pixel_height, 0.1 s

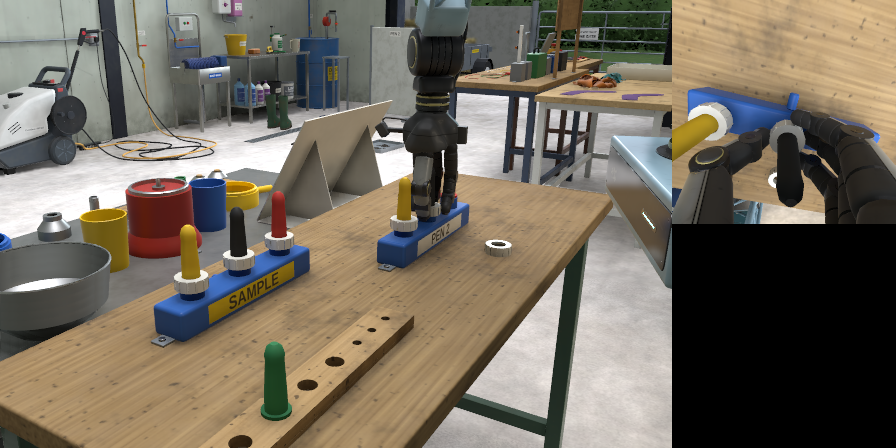R 172 349 1169, 0 100 0, 36 0 93, 40, tips 0 -28 176, 30 17 175, 0 35 179, -30 17 175. Base. Camera 425, 0 31 95, 100 0 0

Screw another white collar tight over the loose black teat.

R426204075500557500485t500518494i500501500m500478495r500500500 B500500500
